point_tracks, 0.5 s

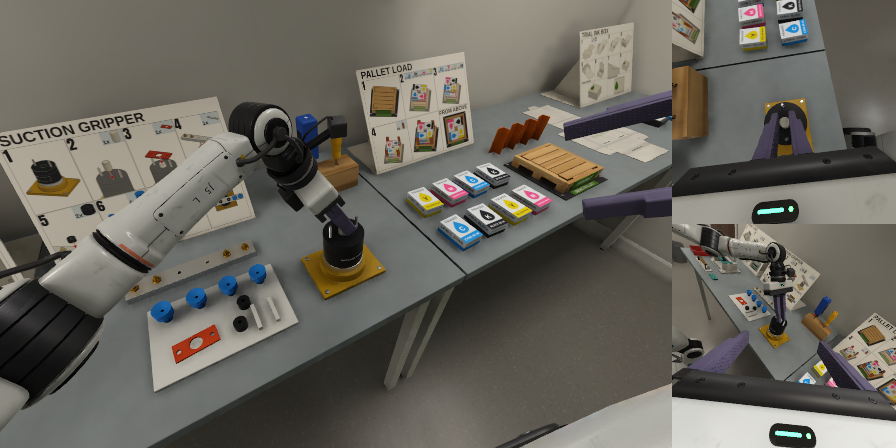R 296 -71 347, -79 14 60, 29 -78 56, 128. L 17 0 568, 43 46 78, 49 60 -63, 18. Base. Camera 521, 0 -72 -69
0: (749.8, 130.5, 0.276)
1: (597.9, 210.3, 0.306)
2: (573.9, 126.3, 0.389)
10: (313.6, 189.0, 0.475)
11: (348.9, 229.1, 0.556)
12: (338.9, 217.2, 0.580)
base: (0.000, 0.000, 0.000)

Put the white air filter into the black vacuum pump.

0: (749.3, 130.5, 0.276)
1: (597.6, 210.2, 0.306)
2: (573.6, 126.3, 0.389)
10: (313.7, 188.6, 0.476)
11: (352.4, 232.9, 0.549)
12: (335.8, 213.1, 0.589)
